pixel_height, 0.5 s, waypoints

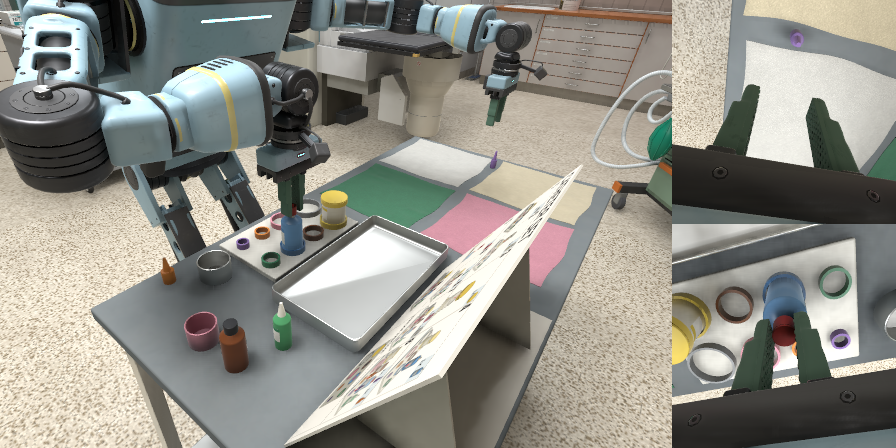R -70 362 621, -1 100 0, -63 0 -78, 18. L 449 337 1084, 0 100 0, -63 0 -78, 40. Base. Camera 472, 1 54 84, 100 -3 0

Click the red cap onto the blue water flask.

R291211099500500500482 L493118136500499500500 B500499500
